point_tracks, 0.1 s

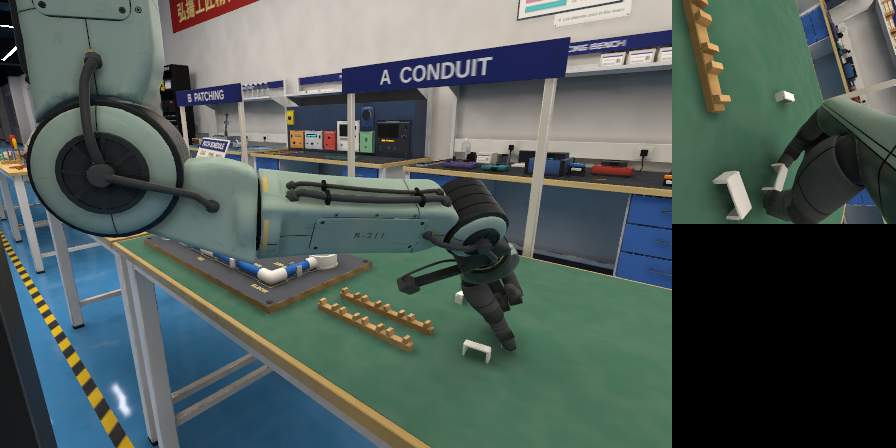R 259 162 578, 46 87 18, 20 -30 93, 18, tips 20 29 149, 20 79 150, 8 53 87, -13 48 77. Camera 337, -1 -96 -27
0: (471.3, 261.8, 0.556)
1: (504.6, 334.4, 0.560)
2: (499.3, 320.7, 0.595)
3: (0.020, 0.029, 0.149)
4: (0.020, 0.079, 0.150)
5: (0.008, 0.053, 0.087)
6: (-0.013, 0.048, 0.077)

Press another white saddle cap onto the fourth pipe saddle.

0: (471.4, 261.2, 0.556)
1: (503.5, 330.9, 0.567)
2: (500.5, 322.9, 0.588)
3: (0.022, 0.047, 0.144)
4: (0.023, 0.061, 0.145)
5: (0.008, 0.053, 0.083)
6: (-0.013, 0.048, 0.073)
